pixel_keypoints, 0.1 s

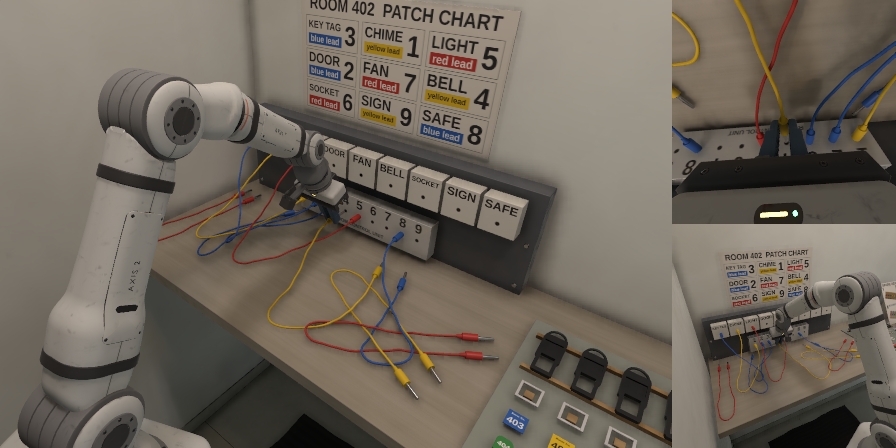R -9 -18 1047, 25 59 77, -78 -35 52, 13. Camera 608, 2 -85 -53

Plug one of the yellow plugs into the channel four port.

R483435503499488506493484500
